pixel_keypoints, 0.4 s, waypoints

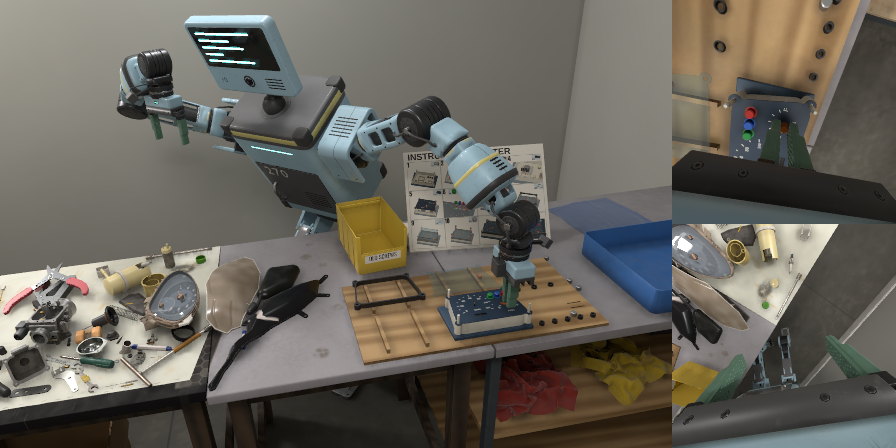R -475 -250 1468, 7 89 45, -81 -22 55, 110. L 402 176 1179, 7 89 45, 15 44 -89, 11. Base. Camera 792, -7 -89 -46

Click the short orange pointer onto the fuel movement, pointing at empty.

R327308500 L676549502673618506669611498 B500500500
